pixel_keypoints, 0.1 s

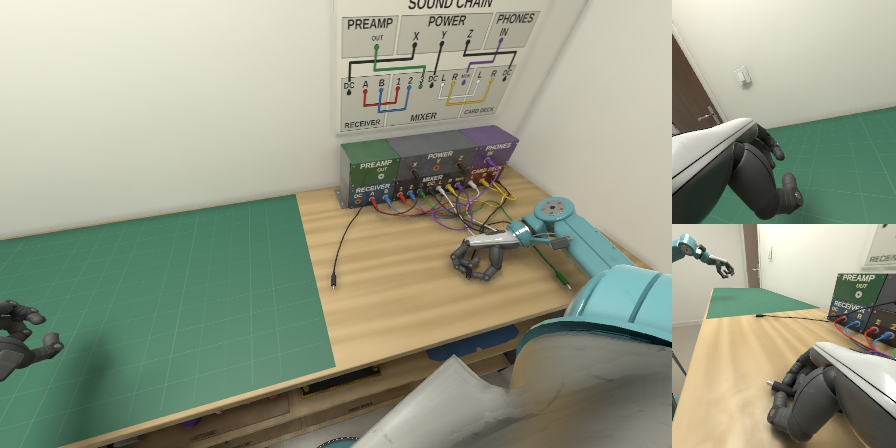R 315 127 598, -33 93 20, -85 -38 37, 3, tips 18 34 106, 18 60 107, 6 43 73. L -445 164 388, 3 29 96, 76 62 -21, 12, tips 17 -28 107, 17 -66 108, 6 -44 74. Base. Head -33 45. Camera 510, 0 -71 -71

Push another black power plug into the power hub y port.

R651511503632581504625577500t500503499i501496499m500500501 L116673501222664502212646499t499500500i500500500m500500500 B500500500 E499500
